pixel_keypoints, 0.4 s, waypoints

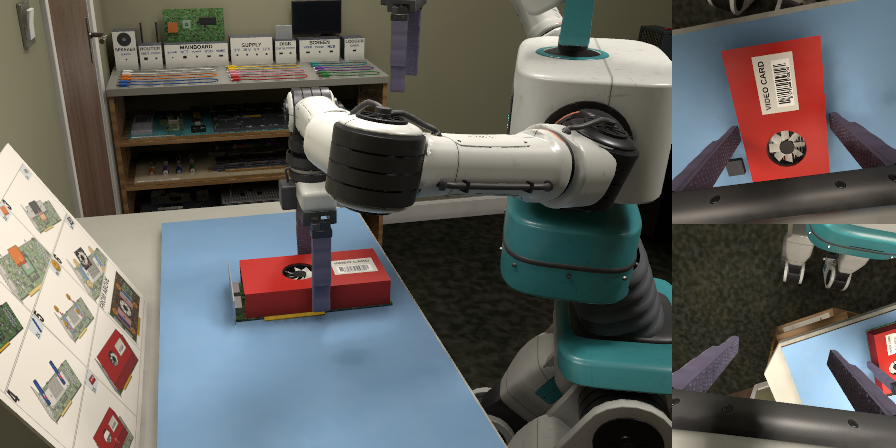R 123 -265 1228, 0 91 41, -26 40 -88, 128. L -35 83 1029, 0 91 41, 20 41 -89, 128. Base. Camera 1393, 0 -91 -41

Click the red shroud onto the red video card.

R570175500 L476440485 B500500500
